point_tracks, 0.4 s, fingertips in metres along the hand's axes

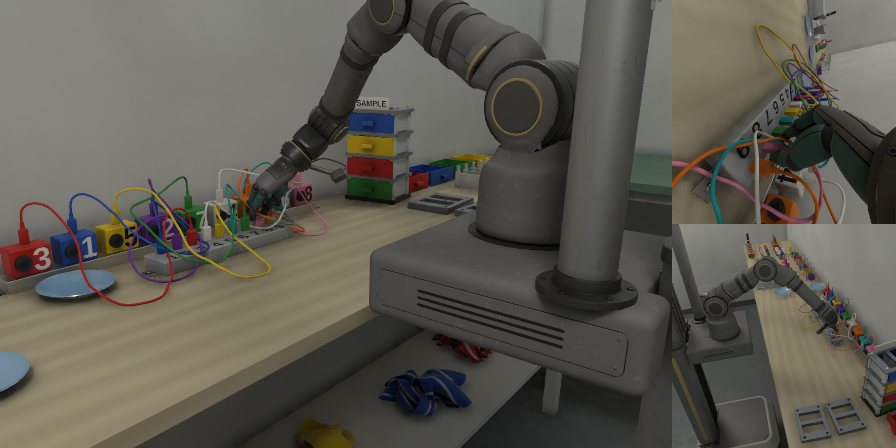R -147 -18 1116, -39 75 54, -64 20 -74, 4, tips 11 28 104, 13 52 106, 6 38 53. Base. Camera 326, 0 -96 -26
0: (279.2, 162.4, 1.052)
1: (262.0, 212.2, 1.125)
2: (252.7, 214.5, 1.107)
3 thumb: (0.011, 0.028, 0.104)
4 index: (0.013, 0.052, 0.106)
5 middle: (0.006, 0.038, 0.053)
base: (0.000, 0.000, 0.000)

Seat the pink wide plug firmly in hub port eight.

0: (285.8, 149.8, 1.036)
1: (269.1, 200.8, 1.112)
2: (257.6, 203.4, 1.090)
3 thumb: (0.011, 0.025, 0.104)
4 index: (0.013, 0.056, 0.105)
5 middle: (0.006, 0.037, 0.053)
